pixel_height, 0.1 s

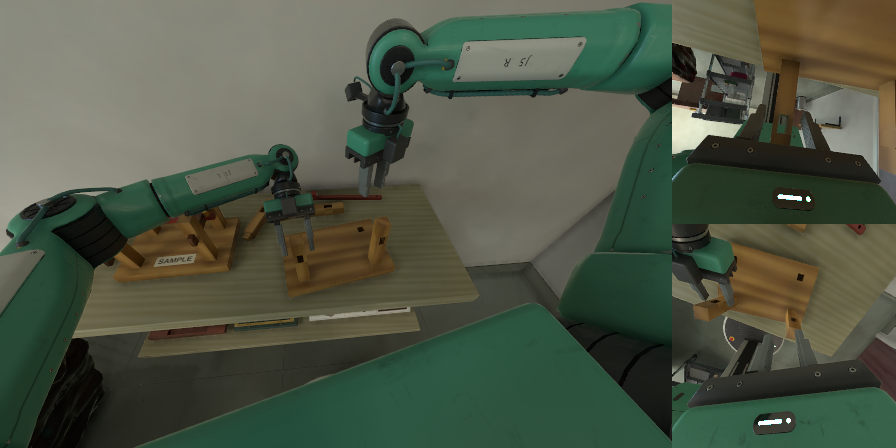R 72 280 356, -1 100 1, 78 1 63, 32. L -88 428 308, 21 60 -77, 97 -1 26, 52. Base. Camera 547, 0 74 67, 100 0 0

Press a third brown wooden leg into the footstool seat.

R371184267 L294235155 B500500500
